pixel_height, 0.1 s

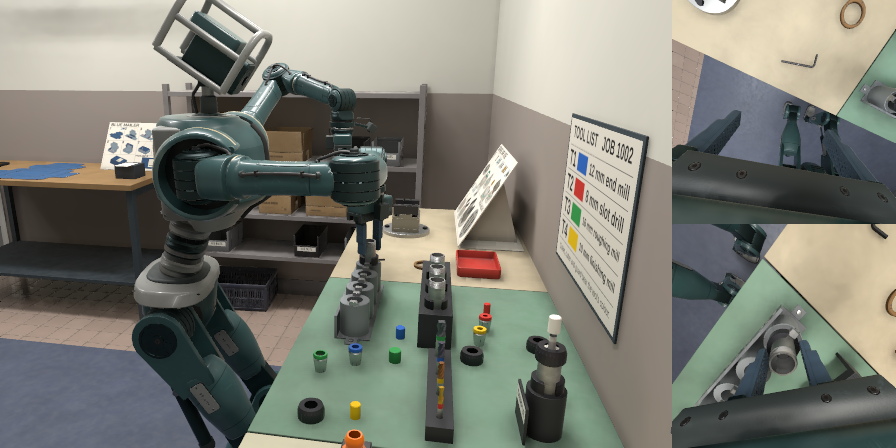R 80 402 1215, 0 100 0, 71 0 71, 42. L 17 282 1491, 0 100 0, 3 0 -100, 110. Base. Camera 512, 0 27 96, 100 0 0

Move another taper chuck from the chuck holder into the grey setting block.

R368242122500500500500 L341175231 B500500500
